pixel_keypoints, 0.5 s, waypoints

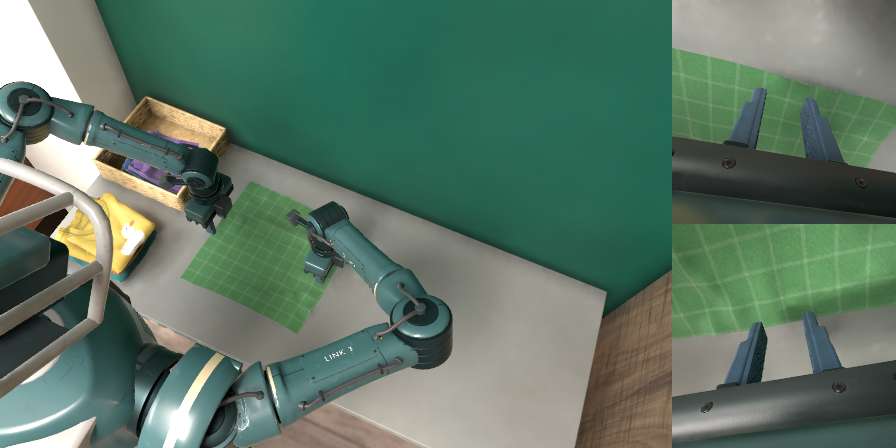R -24 99 1184, -5 49 87, 42 -78 46, 35. L -266 -6 1225, -4 48 88, 44 -78 45, 34. Base. Camera 1911, 5 -48 -88

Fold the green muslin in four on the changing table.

R490539525482590524493559523 L377462527391490525379517525 B500500500
